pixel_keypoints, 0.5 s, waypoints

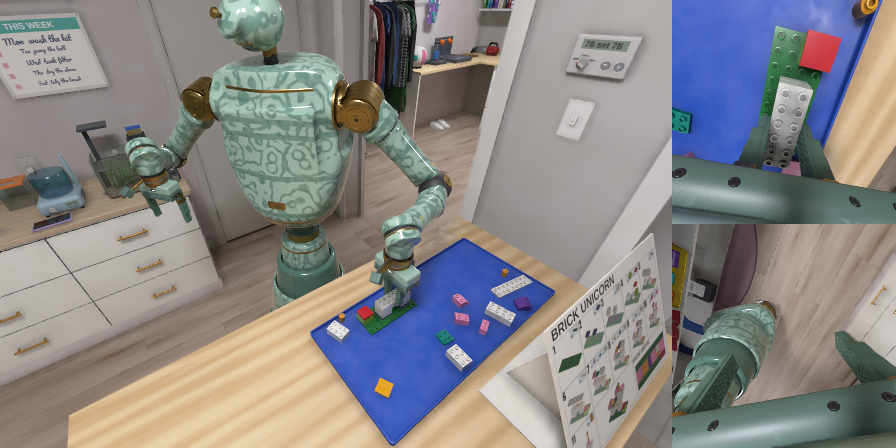R -521 -29 970, 4 79 62, -95 -17 28, 110. L 150 188 795, 4 81 59, -56 -47 68, 30. Base. Camera 686, -3 -80 -60

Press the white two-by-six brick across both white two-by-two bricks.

R322436499353490499321480499 L560562515554607501559614527 B500500500
